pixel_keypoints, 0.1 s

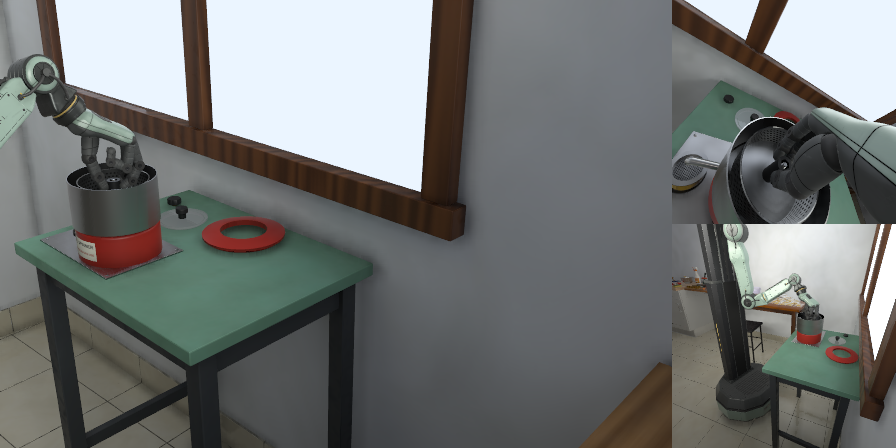R -448 -85 1492, -1 92 40, 87 -19 45, 15, tips 20 36 149, 31 69 150, 7 72 150, -13 51 67. Base. Camera 665, 1 -92 -39

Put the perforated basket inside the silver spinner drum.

R272355502274442504285439500t502520494i498490497m500491496r500500500 B500500500
